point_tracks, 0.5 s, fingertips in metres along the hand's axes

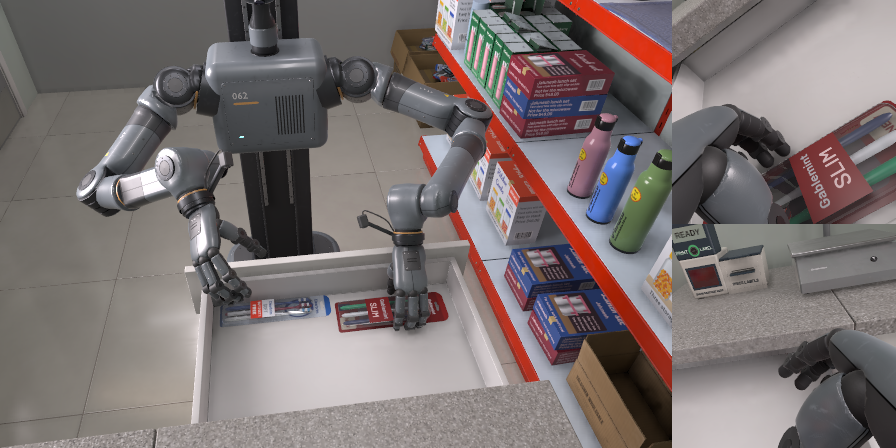R -150 81 904, 69 63 35, -20 64 -74, 85, tips 17 -4 124, 28 97 125, 6 97 124, -17 97 121. L 127 171 1085, -8 75 65, -16 -65 74, 79, tips 17 1 124, 28 -94 125, 6 -95 125, -17 -95 121. Camera 863, 0 -75 -66
0: (194.0, 226.7, 0.862)
1: (258.0, 249.2, 0.943)
2: (238.4, 292.2, 0.866)
3 thumb: (0.017, -0.004, 0.124)
4 index: (0.028, 0.097, 0.125)
5 middle: (0.006, 0.097, 0.124)
6 ring: (-0.017, 0.097, 0.121)
10: (405.8, 264.7, 1.007)
11: (390.3, 287.5, 1.122)
12: (402.0, 324.0, 1.049)
13 thumb: (0.017, 0.001, 0.124)
14 index: (0.028, -0.094, 0.125)
15 middle: (0.006, -0.095, 0.125)
16 ring: (-0.017, -0.095, 0.121)

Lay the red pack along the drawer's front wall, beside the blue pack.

0: (193.9, 226.9, 0.862)
1: (257.9, 249.4, 0.943)
2: (238.3, 292.3, 0.866)
3 thumb: (0.017, -0.004, 0.123)
10: (410.8, 275.3, 0.974)
11: (392.0, 280.9, 1.099)
12: (401.4, 324.3, 1.048)
13 thumb: (0.017, 0.000, 0.124)
14 index: (0.028, -0.092, 0.125)
